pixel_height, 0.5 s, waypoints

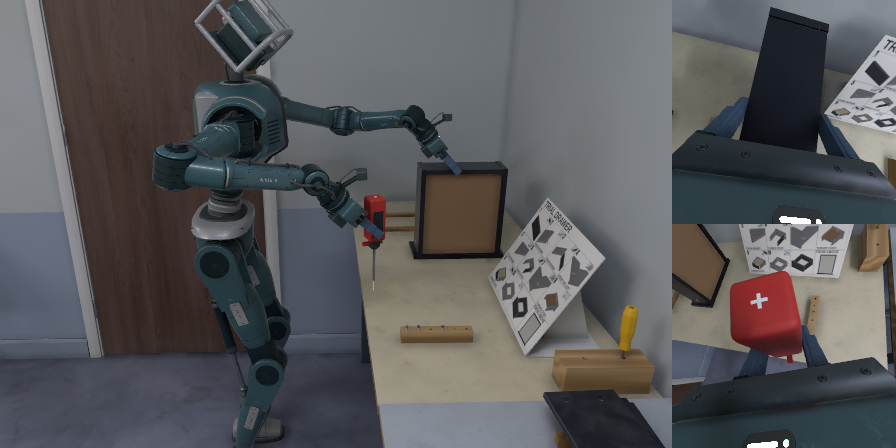R 86 539 1338, 67 69 26, 36 1 -93, 42. L 372 525 1841, 66 75 0, 1 -1 -100, 95. Base. Camera 829, 0 36 93, 100 1 0

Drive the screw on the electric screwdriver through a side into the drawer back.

R380198350483473502490 L452165304500500501490 B500500500
